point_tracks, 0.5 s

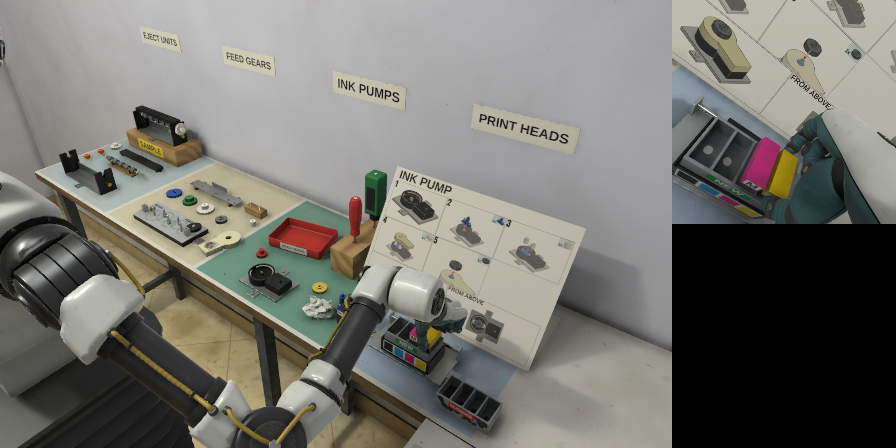R 185 219 980, 2 82 57, 62 -46 64, 26, tips 16 18 124, 15 74 124, 6 45 63, -10 42 56, -22 42 51. Base. Camera 803, -2 -83 -55
0: (436.4, 289.8, 0.911)
1: (424.3, 343.0, 0.965)
2: (436.2, 328.8, 0.995)
3: (0.016, 0.018, 0.124)
4: (0.015, 0.074, 0.124)
5: (0.006, 0.045, 0.063)
6: (-0.010, 0.042, 0.056)
7: (-0.022, 0.042, 0.051)
base: (0.000, 0.000, 0.000)

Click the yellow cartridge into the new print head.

0: (436.8, 288.3, 0.910)
1: (426.7, 339.4, 0.969)
2: (434.8, 329.7, 0.989)
3: (0.019, 0.061, 0.107)
4: (0.021, 0.031, 0.107)
6: (-0.010, 0.043, 0.056)
7: (-0.021, 0.041, 0.052)
